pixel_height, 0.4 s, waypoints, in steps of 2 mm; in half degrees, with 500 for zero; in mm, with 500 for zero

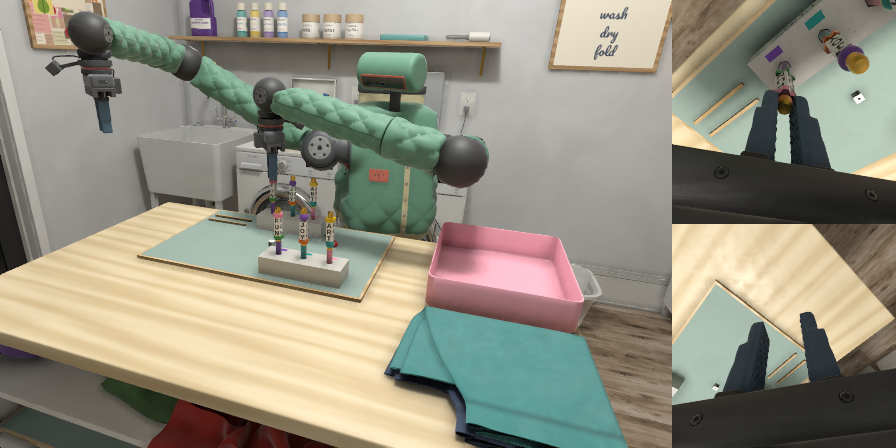R -552 173 1052, 0 100 0, -60 0 80, 28. L -163 301 1136, 0 100 0, 34 0 -94, 12. Camera 1322, 1 36 93, 100 -3 0

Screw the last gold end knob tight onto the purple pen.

R105126575 L271173511500539501496
